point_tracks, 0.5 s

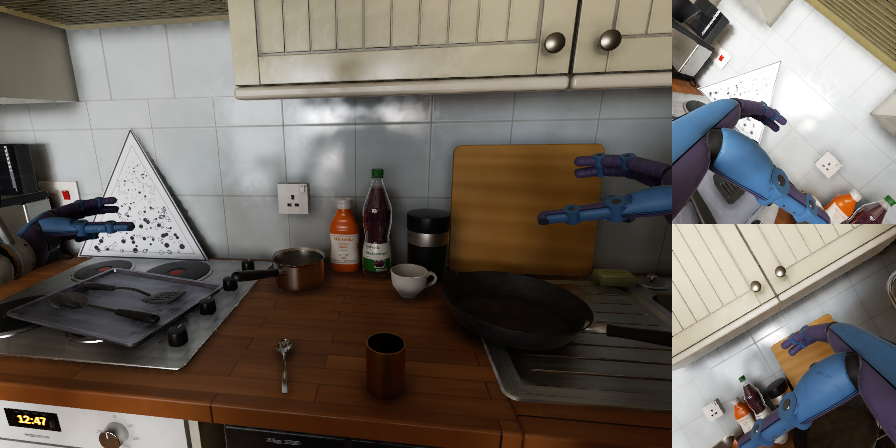R 292 -42 472, -67 -12 73, 68 -51 53, 116, tips 15 -27 139, 24 111 142, 6 111 142, -9 31 72. L -387 -15 668, 77 -22 60, 64 29 -71, 116, tips 15 27 139, 24 -111 142, 6 -111 142, -9 -31 71. Camera 1321, -2 -96 -27
0: (698.9, 196.7, 0.384)
1: (547.0, 216.9, 0.436)
2: (584.8, 166.7, 0.509)
3: (0.015, -0.027, 0.139)
4: (0.024, 0.111, 0.142)
5: (0.006, 0.111, 0.142)
6: (-0.009, 0.031, 0.072)
10: (32.5, 229.6, 0.595)
11: (126.6, 225.7, 0.619)
12: (108.9, 204.6, 0.716)
13: (0.015, 0.027, 0.139)
14: (0.024, -0.111, 0.142)
15: (0.006, -0.111, 0.142)
16: (-0.009, -0.031, 0.071)

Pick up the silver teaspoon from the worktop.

0: (673.6, 198.4, 0.383)
1: (526.1, 217.9, 0.446)
2: (569.4, 175.1, 0.510)
3: (0.015, -0.018, 0.141)
4: (0.024, 0.100, 0.142)
5: (0.006, 0.100, 0.142)
6: (-0.009, 0.031, 0.071)
10: (36.0, 228.8, 0.594)
11: (128.6, 227.6, 0.619)
12: (114.9, 205.4, 0.709)
13: (0.015, 0.017, 0.141)
14: (0.024, -0.100, 0.142)
15: (0.006, -0.100, 0.142)
